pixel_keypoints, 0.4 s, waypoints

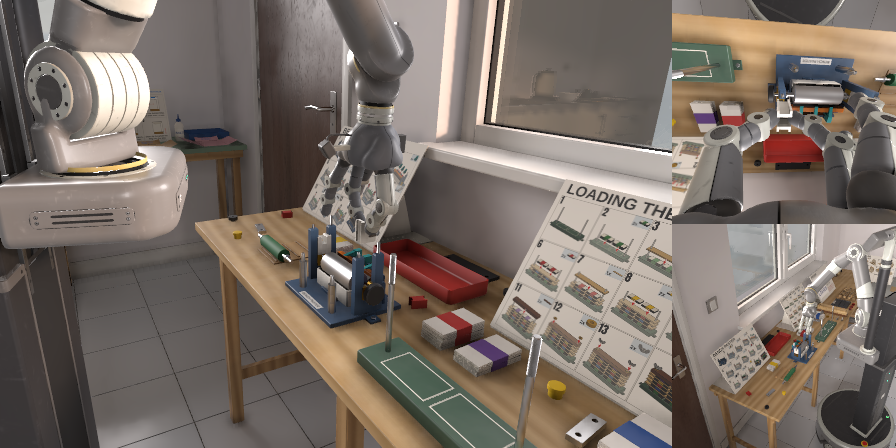R 54 -6 858, -6 93 37, -49 -35 80, 10, tips 0 -18 175, 30 94 176, 0 15 177, -30 95 176. Base. Camera 463, 2 -95 -32

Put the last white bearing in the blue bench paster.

R538414514536512517529507508t500515494i500501500m500478490r500500500 B500500500
